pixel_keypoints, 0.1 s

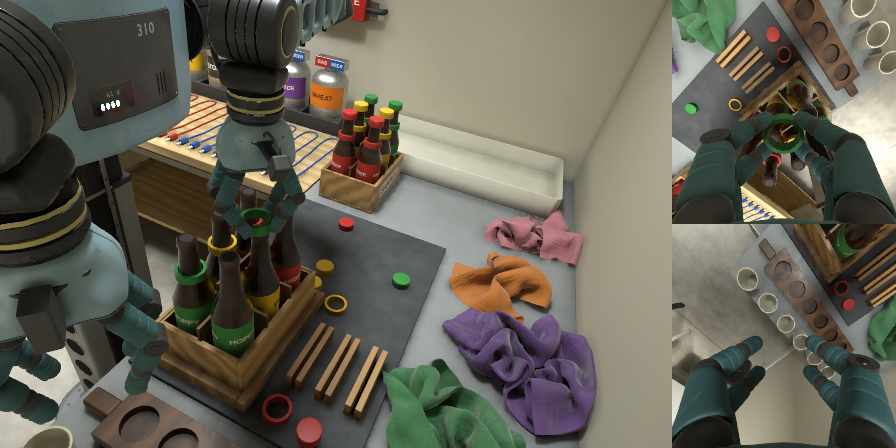R -188 114 317, -11 80 59, 90 -17 40, 43, tips 19 -29 131, 19 30 131, -19 30 131, -19 -29 131. L -100 -9 518, -11 80 59, -90 17 -40, 21, tips 19 18 130, 19 -19 131, -19 -20 131, -19 19 131. Base. Camera 608, 11 -80 -59

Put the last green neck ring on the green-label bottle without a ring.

R207541500210738503297701497i500500500m500499500r500499500 L389379482382514489403510476t499492497i500514495m500516494r500483494 B500500500
